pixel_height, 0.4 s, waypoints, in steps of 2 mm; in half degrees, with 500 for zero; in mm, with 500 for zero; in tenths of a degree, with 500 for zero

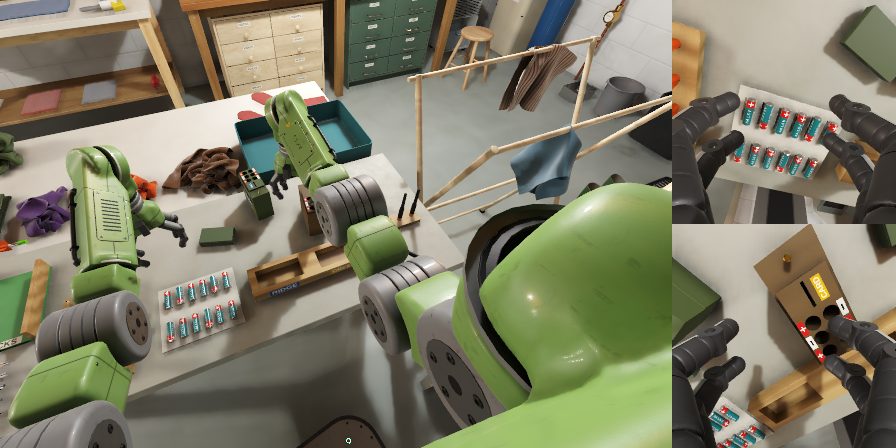R -106 633 605, 0 100 -1, 97 0 -26, 71, tips 18 -44 146, 18 44 147, -18 44 147, -18 -44 147. L -421 629 422, 0 100 1, 78 0 63, 71, tips 18 44 147, 18 -43 146, -18 -43 146, -18 44 146. Base. Camera 1619, 0 79 62, 100 0 0

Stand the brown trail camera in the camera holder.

R308183493501438500499t500500500i500500500m500500500r500500500 L160247495500500500501t500501500i500500500m500500500 B501499500
